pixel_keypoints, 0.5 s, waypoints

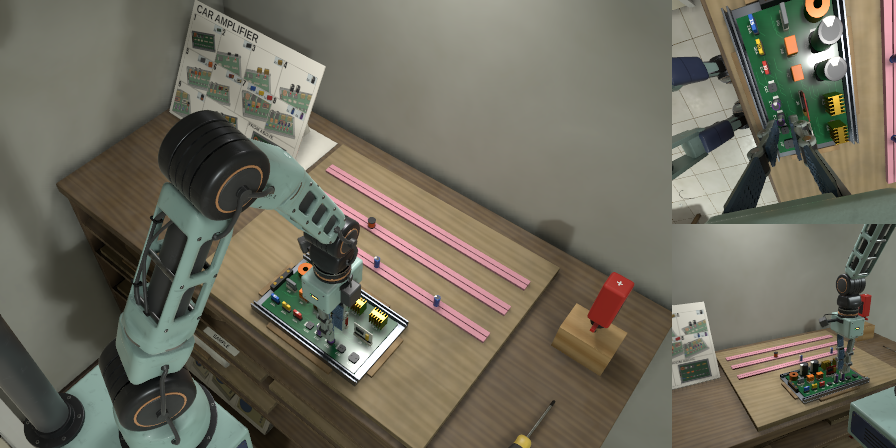R -5 190 1248, 0 64 77, 64 -59 49, 19. Base. Camera 1170, 0 -64 -77

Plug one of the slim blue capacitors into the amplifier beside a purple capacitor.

R553548499540617498556593501 B500500500
